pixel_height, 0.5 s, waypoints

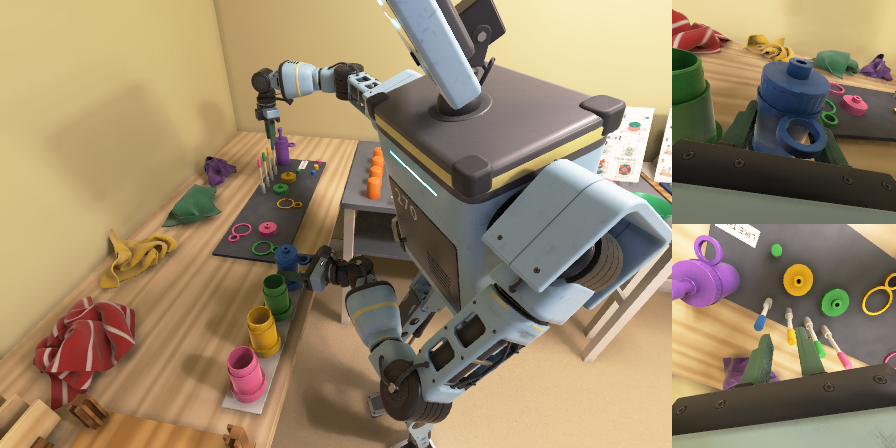R -247 527 1220, 1 100 0, 50 0 -87, 28. L -127 646 645, -93 17 31, 32 1 95, 57. Base. Camera 718, 0 61 79, 100 -1 0

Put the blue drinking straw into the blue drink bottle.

R270133191500492501500 L287265071500500500490 B500500500
